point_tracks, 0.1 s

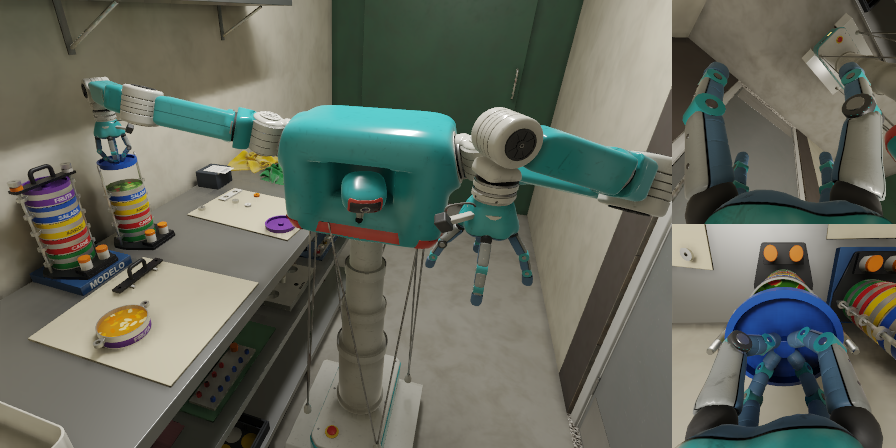R -703 -208 1244, -1 88 47, -90 20 -38, 14, tips 0 -13 122, 14 0 122, 0 14 122, -14 0 122. L 224 73 615, 0 88 48, -95 -15 28, 126, tips 0 73 123, 73 0 123, 0 -73 123, -73 0 123. Base. Camera 696, 0 -88 -47
0: (105.5, 120.6, 1.187)
1: (121.7, 157.5, 1.250)
2: (109.8, 158.9, 1.237)
3: (0.000, -0.013, 0.122)
4: (0.014, 0.000, 0.122)
5: (0.000, 0.014, 0.122)
6: (-0.014, 0.000, 0.122)
10: (490.9, 200.4, 0.558)
11: (429.6, 260.8, 0.635)
12: (526.4, 277.9, 0.594)
13: (0.000, 0.073, 0.123)
14: (0.073, 0.000, 0.123)
15: (0.000, -0.073, 0.123)
16: (-0.073, 0.000, 0.123)
base: (0.000, 0.000, 0.000)

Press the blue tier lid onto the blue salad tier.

0: (109.3, 133.9, 1.207)
1: (122.6, 169.9, 1.267)
2: (115.7, 170.8, 1.260)
3: (0.000, 0.014, 0.099)
4: (-0.025, 0.000, 0.085)
5: (0.000, -0.025, 0.085)
6: (0.024, 0.000, 0.085)
10: (490.8, 200.4, 0.558)
11: (429.6, 260.8, 0.635)
12: (526.4, 277.9, 0.594)
base: (0.000, 0.000, -0.001)
